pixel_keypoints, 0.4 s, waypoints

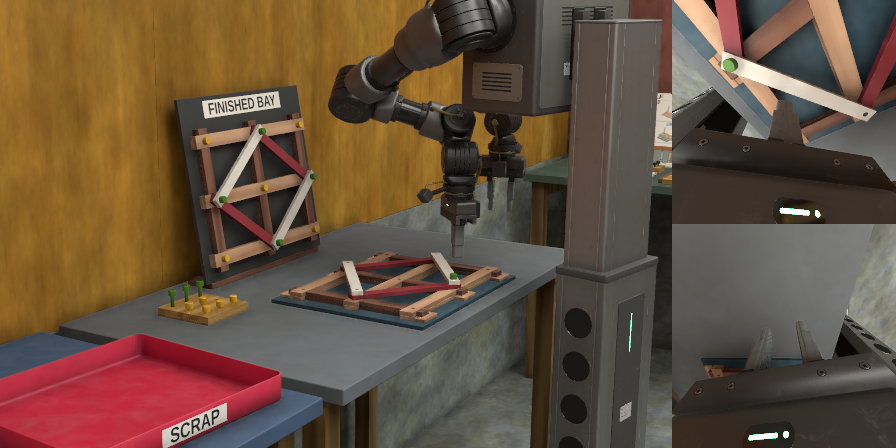R 401 -45 2588, 0 98 21, 95 7 -31, 33. L 265 61 2323, 0 98 21, -21 -21 96, 0. Base. Camera 1432, 0 -98 -21

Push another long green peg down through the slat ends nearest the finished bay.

R664398500 L557460486553538492559545481 B500500500
